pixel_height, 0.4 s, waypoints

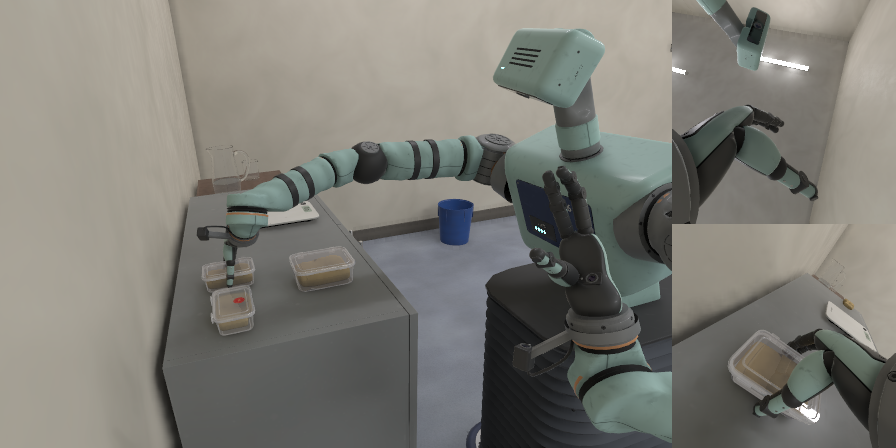R -260 419 822, -23 97 -7, -27 0 96, 74, tips 13 -5 104, 17 83 105, 4 80 105. L 200 155 392, -61 -77 -20, -43 53 -73, 81, tips 13 10 103, 18 -89 104, 3 -90 105. Camera 443, -2 36 93, 100 6 0

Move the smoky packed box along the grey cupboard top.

R227268035500500500507t500480492i500522490m500521493 L546214288500500500500t500500500i500500500m500500500
